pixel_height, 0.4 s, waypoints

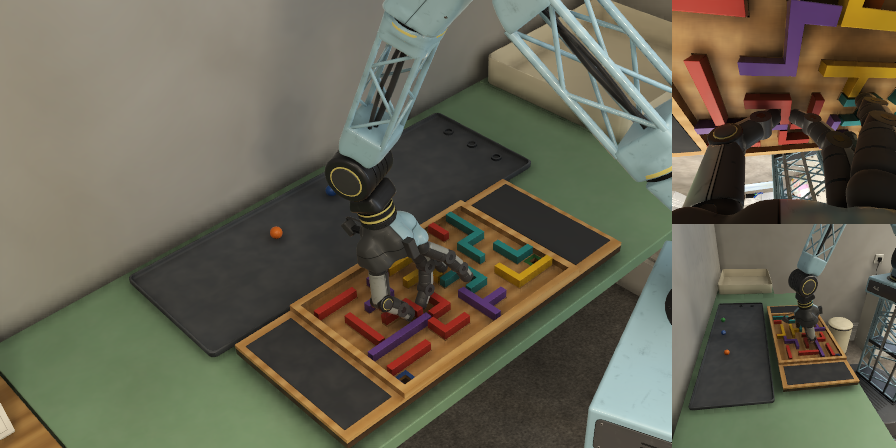R 46 1162 1274, 27 96 -8, 73 -14 67, 8, tips 0 -16 176, 30 100 174, 0 16 179, -30 100 173. Base. Camera 1231, -4 61 79, 100 7 0

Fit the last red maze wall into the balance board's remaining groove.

R413304066503500507502t500499500i500500500m500501500r500500500 B500500500
